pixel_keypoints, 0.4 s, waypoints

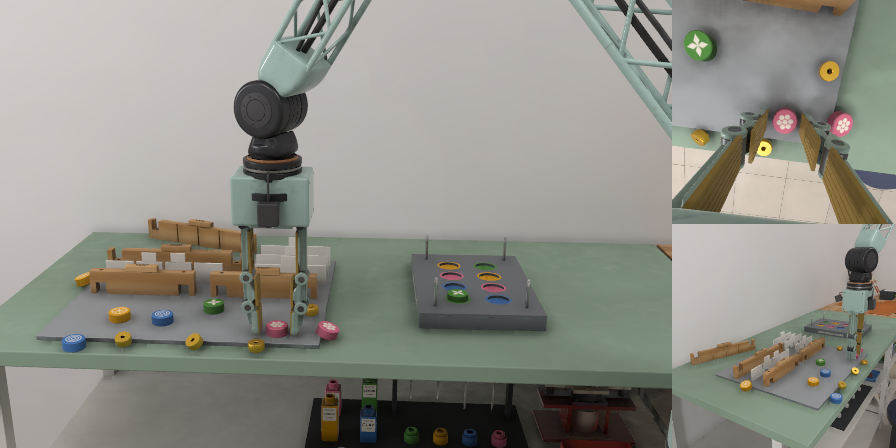R -97 149 1204, 0 96 29, 100 2 -6, 48. Base. Camera 530, 0 -96 -29

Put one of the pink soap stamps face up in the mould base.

R438529500427633499452635500 B500500499
